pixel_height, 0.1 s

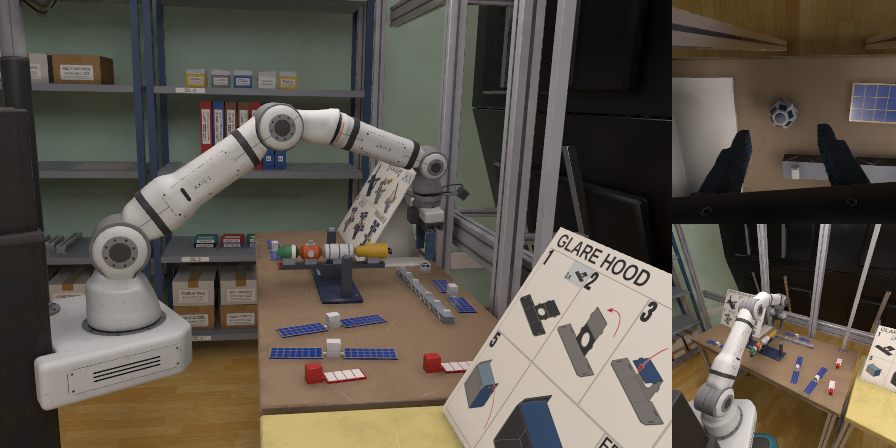R 228 364 1406, 3 98 19, 20 18 -96, 55. Base. Camera 429, 0 21 98, 100 -2 0

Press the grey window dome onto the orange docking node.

R424249064499467497500 B500500500
